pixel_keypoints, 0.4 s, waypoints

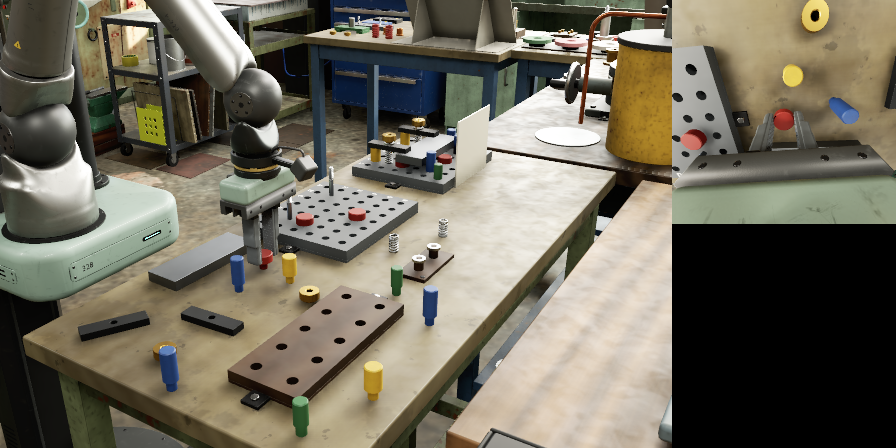R -105 39 1045, 2 91 40, -55 35 -76, 27. Base. Camera 483, -2 -91 -40

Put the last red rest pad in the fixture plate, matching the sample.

R420374484430491475421498494 B500500500
